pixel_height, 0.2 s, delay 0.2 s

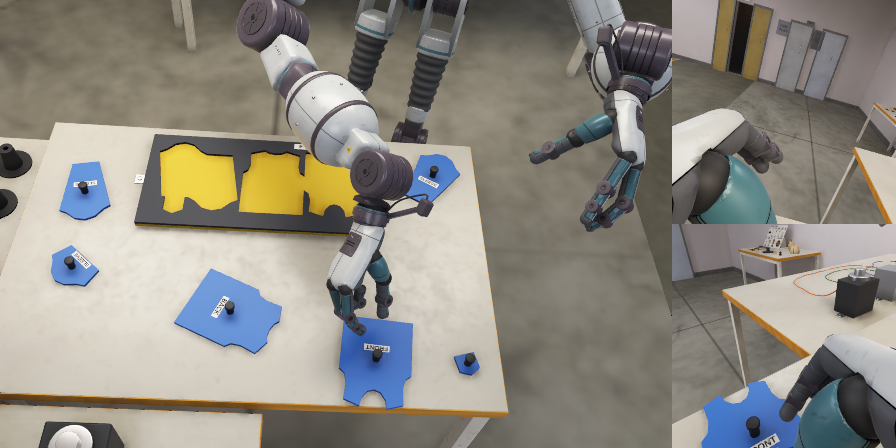R 134 1026 535, 33 84 -42, -78 0 -63, 17, tips 21 32 153, 23 84 154, 8 55 93. L 416 773 646, -67 67 -33, -37 10 93, 119, tips 21 13 152, 30 -130 154, 6 -130 154. Camera 1089, 6 81 58, 100 -7 0

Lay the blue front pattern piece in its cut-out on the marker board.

R370341042500500500499t500501500i500501500m500500500 L564184316
